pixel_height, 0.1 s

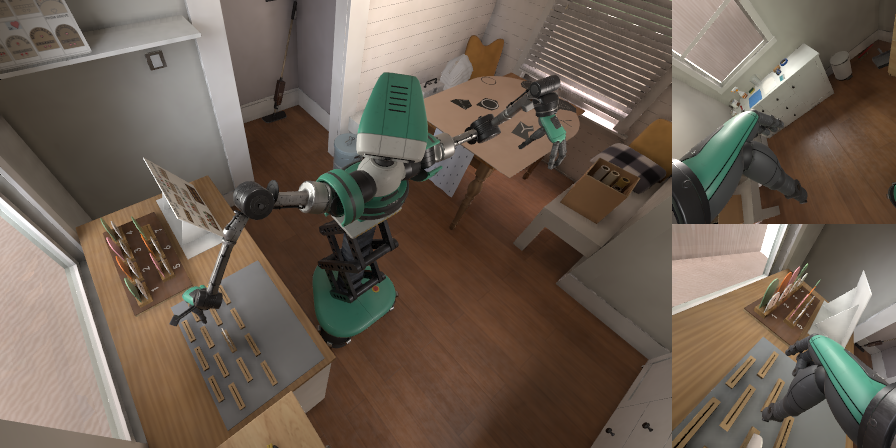R -425 1110 450, -9 99 -9, -72 0 69, 63, tips 15 -6 124, 15 100 126, 6 44 74, -10 40 66, -22 39 60. L 730 677 853, 0 100 0, -60 0 80, 96, tips 15 12 123, 21 -106 124, 4 -106 125, -13 -107 122, -28 -104 102. Base. Camera 1268, 5 79 61, 100 -6 0

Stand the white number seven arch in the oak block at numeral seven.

R202315152500505500499t500500500m500500500r500500500l501501499 L535155591 B500500500
